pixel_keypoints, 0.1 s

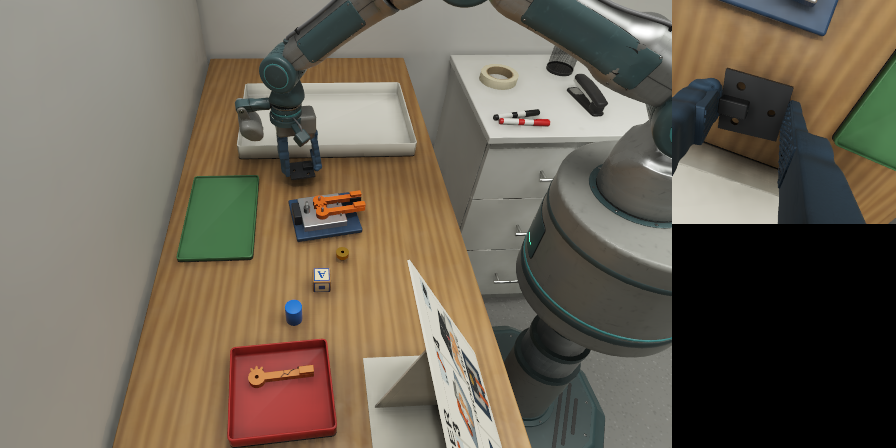R -107 -127 1072, -3 69 73, -97 14 -18, 54. Base. Camera 736, 3 -69 -73

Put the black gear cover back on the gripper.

R450348497466411496439417498 B500500500
